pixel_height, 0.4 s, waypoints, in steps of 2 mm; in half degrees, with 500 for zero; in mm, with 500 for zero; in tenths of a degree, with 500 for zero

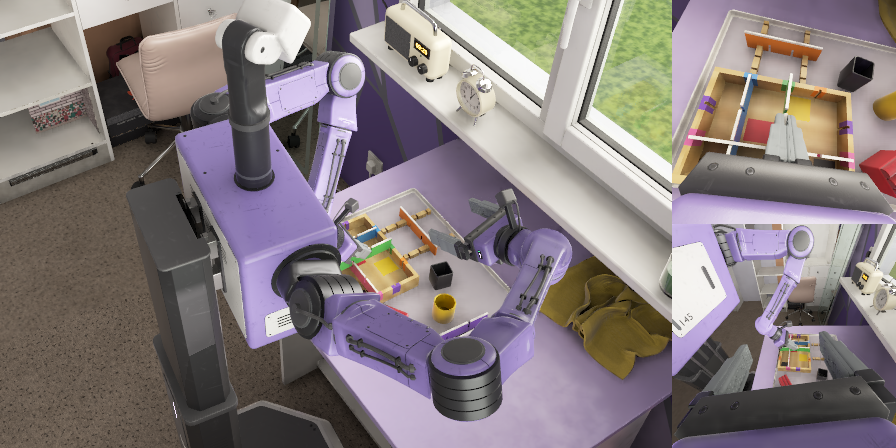R 233 1091 1029, -58 37 73, 75 -11 65, 94. L 83 1469 1287, 58 74 35, 52 0 -86, 3. Base. Camera 2276, 1 73 68, 100 -1 0

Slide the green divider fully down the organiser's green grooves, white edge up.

R455221593 L361256393500500500497 B500500500
